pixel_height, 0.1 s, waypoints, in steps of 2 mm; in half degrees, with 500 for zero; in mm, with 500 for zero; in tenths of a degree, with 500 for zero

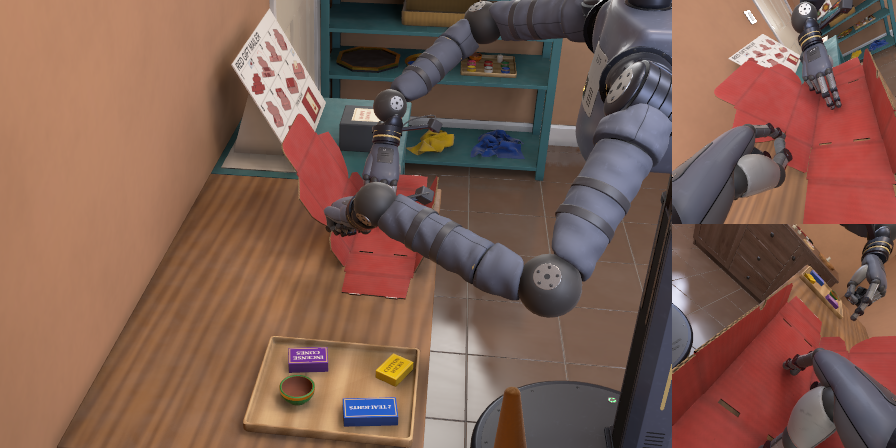R 111 948 1661, -6 100 -2, -10 -3 -99, 96, tips 15 -10 123, 23 105 125, 6 104 126, -10 40 66, -22 39 60. L 36 872 1398, -3 97 23, 36 23 -90, 0, tips 33 -78 95, 29 -110 121, 5 -40 64, -10 -37 59, -22 -38 55. Base. Camera 1763, 0 51 86, 100 0 0

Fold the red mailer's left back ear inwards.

R385210404502501499488t503504501i500500500m499496501r500500500l500500500 L327261431503509501500t500500500i500500500m500500500r500500499l500500500 B500500500
